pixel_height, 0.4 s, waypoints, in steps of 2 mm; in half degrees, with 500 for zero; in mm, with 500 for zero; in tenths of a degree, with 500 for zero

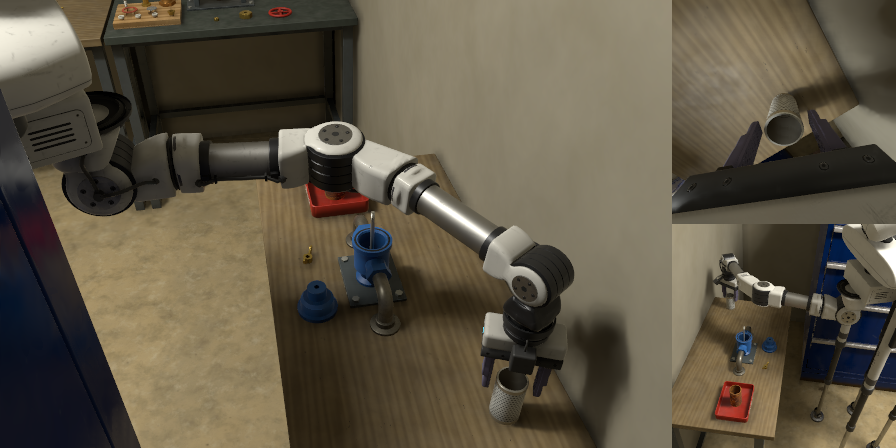R 256 785 577, 0 100 0, 97 0 -24, 65. Base. Camera 1662, -1 63 77, 100 1 0

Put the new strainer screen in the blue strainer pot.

R511381439500500500480 B500500500
